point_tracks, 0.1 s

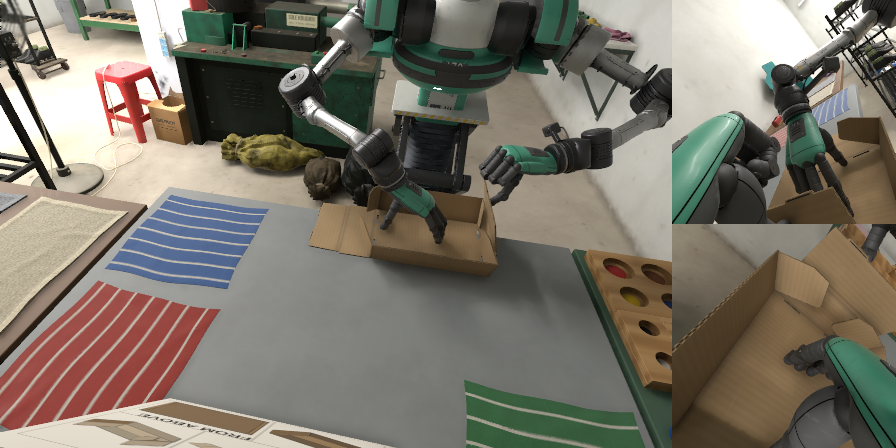R 168 10 838, -4 77 64, 99 13 -9, 96, tips 15 -12 123, 21 104 125, 4 106 125, -12 107 121, -28 104 102. L 292 -76 760, -63 63 46, 77 44 46, 17, tips -4 -9 120, 20 -42 64, 5 -40 64, -9 -38 59, -21 -38 54. Base. Camera 1357, 5 -76 -65
0: (419.5, 182.9, 0.762)
1: (383.9, 224.3, 0.843)
2: (435.6, 231.0, 0.833)
3: (0.015, -0.012, 0.123)
4: (0.021, 0.104, 0.125)
5: (0.004, 0.106, 0.125)
6: (-0.012, 0.107, 0.121)
7: (-0.028, 0.104, 0.102)
10: (528.8, 143.1, 0.705)
11: (483.2, 190.1, 0.769)
12: (472.5, 181.4, 0.752)
13: (-0.004, -0.009, 0.120)
14: (0.020, -0.042, 0.064)
15: (0.005, -0.040, 0.064)
16: (-0.009, -0.038, 0.059)
17: (-0.021, -0.038, 0.054)
base: (0.000, 0.000, 0.000)

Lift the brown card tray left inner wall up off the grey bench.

0: (419.9, 185.6, 0.765)
1: (383.2, 225.6, 0.847)
2: (434.4, 233.2, 0.838)
3: (0.014, -0.012, 0.123)
4: (0.021, 0.105, 0.124)
5: (0.004, 0.106, 0.126)
6: (-0.013, 0.107, 0.121)
10: (540.9, 143.4, 0.700)
11: (493.7, 190.4, 0.763)
12: (483.7, 182.1, 0.747)
13: (-0.003, -0.011, 0.121)
14: (0.020, -0.041, 0.064)
16: (-0.010, -0.037, 0.059)
17: (-0.021, -0.038, 0.055)
